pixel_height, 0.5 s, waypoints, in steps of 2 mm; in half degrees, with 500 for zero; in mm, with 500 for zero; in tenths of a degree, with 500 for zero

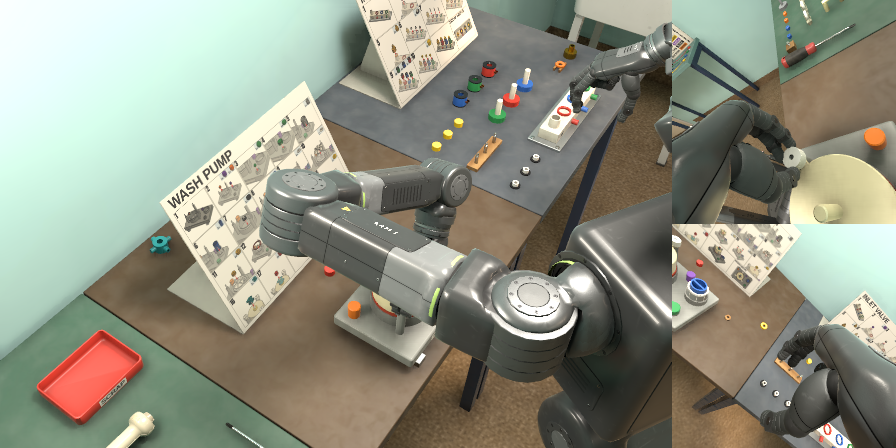R 481 784 1034, 0 100 0, -90 0 43, 62, tips 15 9 124, 24 85 126, 6 85 125, -10 40 66, -22 39 60. L 128 978 748, 1 100 0, 36 0 93, 15, tips 15 -30 123, 24 -64 126, 6 -56 124, -10 -43 56, -22 -41 51. Base. Camera 1927, 0 72 69, 100 -1 0

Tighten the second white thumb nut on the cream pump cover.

R599108572500500500500t500500500i500500500m500500500r500500499l500500500 L403300474501460501502t500502500i500498500m500498500r500500500l500500500 B500500500
